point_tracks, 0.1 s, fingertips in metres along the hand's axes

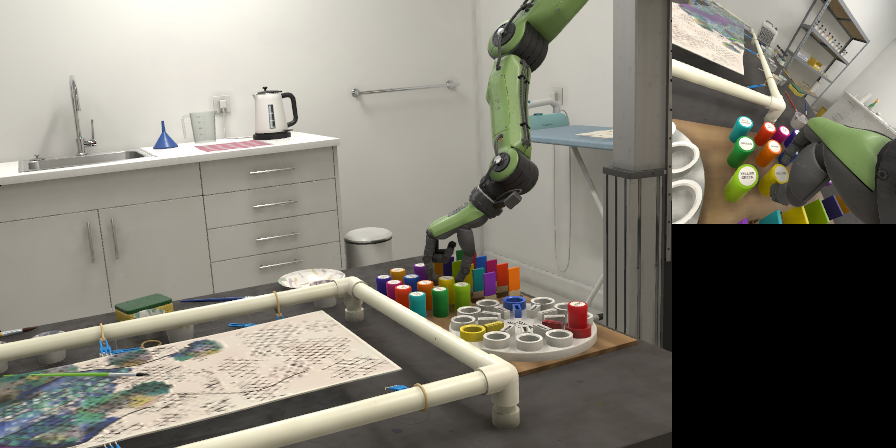R 200 94 1376, -4 98 22, -99 -7 16, 18, tips 15 23 124, 15 69 126, 7 44 74, -10 40 66. Base. Camera 450, -7 -98 -21
0: (449.5, 210.0, 1.349)
1: (455.5, 275.6, 1.373)
2: (434.3, 273.8, 1.379)
3 thumb: (0.015, 0.023, 0.124)
4 index: (0.015, 0.069, 0.126)
5 middle: (0.007, 0.044, 0.074)
6 ring: (-0.010, 0.040, 0.066)
base: (0.000, 0.000, 0.000)

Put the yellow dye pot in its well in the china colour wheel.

0: (449.2, 213.2, 1.350)
1: (453.8, 278.4, 1.375)
2: (436.0, 277.1, 1.379)
3 thumb: (0.015, 0.026, 0.124)
4 index: (0.015, 0.063, 0.126)
5 middle: (0.007, 0.044, 0.073)
6 ring: (-0.010, 0.040, 0.065)
base: (0.000, 0.000, -0.001)
